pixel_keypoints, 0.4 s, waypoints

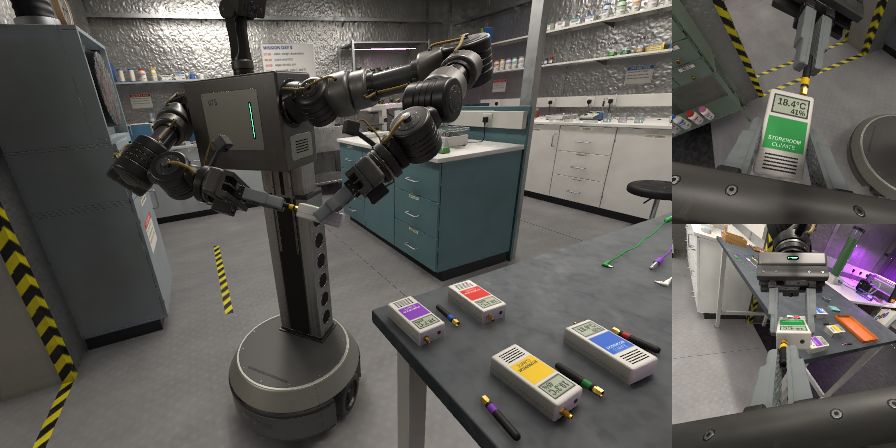R -109 -38 610, 96 26 -11, -6 -20 -98, 8. L -21 -18 587, -76 64 12, 13 -3 99, 44. Camera 1223, -7 -93 -35

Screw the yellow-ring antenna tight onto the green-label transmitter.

R382445501443465493439472509 L539418500490483493484483510
